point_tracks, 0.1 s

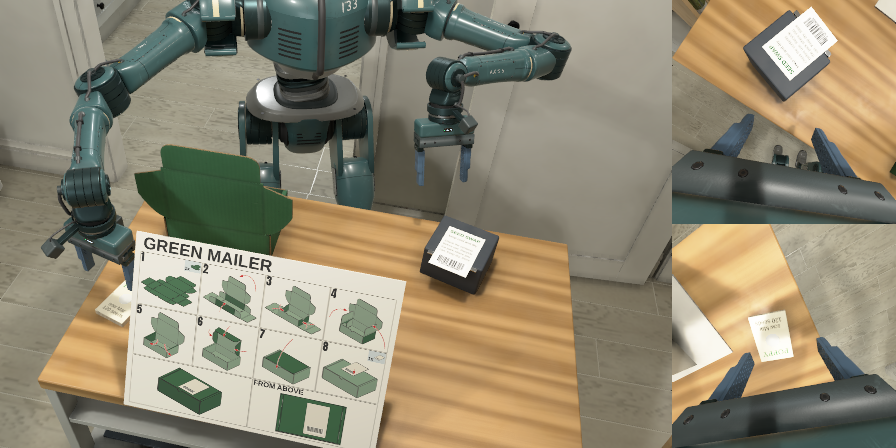R -410 89 1220, -6 71 71, -90 -34 27, 88. L 216 -96 1370, 3 91 42, -99 9 -14, 81. Base. Camera 1895, 5 -71 -70
0: (96.1, 225.3, 1.136)
1: (133.3, 282.7, 1.206)
2: (85.4, 261.3, 1.235)
10: (443.6, 118.8, 1.320)
11: (417.2, 178.2, 1.363)
12: (464.7, 174.0, 1.377)
base: (0.000, 0.000, 0.000)

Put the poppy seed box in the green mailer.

0: (101.6, 232.1, 1.130)
1: (137.2, 290.7, 1.198)
2: (91.4, 266.4, 1.231)
10: (443.5, 118.9, 1.320)
11: (417.1, 178.2, 1.363)
12: (464.7, 174.1, 1.377)
